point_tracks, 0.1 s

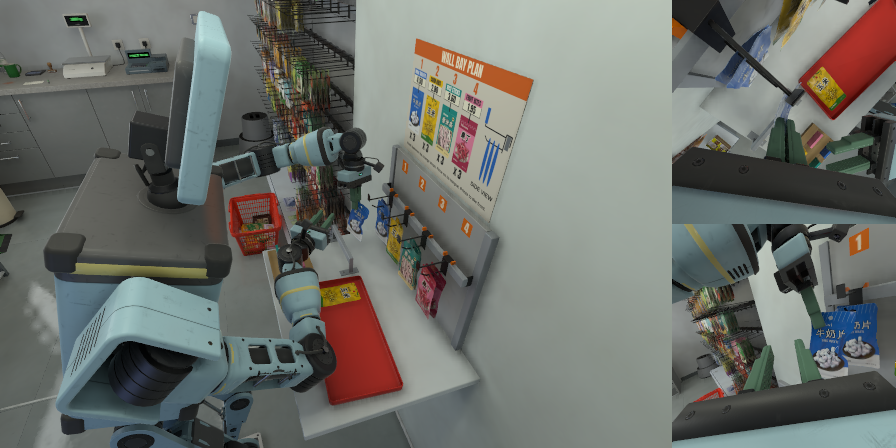R -33 -25 1135, 46 -61 64, 89 27 -38, 30. L 65 -61 1162, 6 92 39, -69 32 -65, 2. Base. Camera 1674, 0 -80 -59
0: (305.4, 239.4, 1.058)
1: (317.9, 213.1, 1.144)
2: (331.7, 217.2, 1.125)
10: (353.5, 168.0, 1.116)
11: (352.8, 205.2, 1.155)
12: (357.3, 203.3, 1.169)
base: (0.000, 0.000, 0.000)

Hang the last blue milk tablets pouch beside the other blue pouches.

0: (305.4, 239.4, 1.058)
1: (317.9, 213.1, 1.144)
2: (331.8, 217.2, 1.125)
10: (353.5, 168.0, 1.115)
11: (353.0, 205.1, 1.155)
12: (357.1, 203.3, 1.168)
